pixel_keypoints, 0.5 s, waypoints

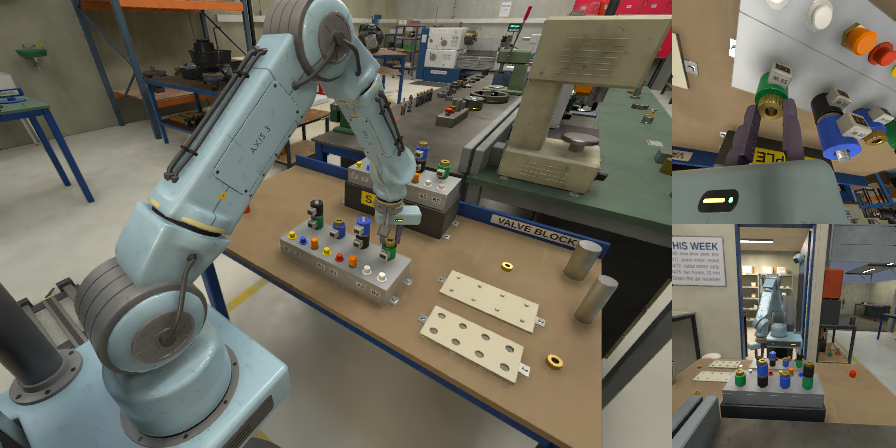R 124 37 771, 0 83 55, -100 0 1, 27. Base. Camera 572, 0 -84 -55

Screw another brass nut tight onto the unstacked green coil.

R555456515552520504547514522 B500500500
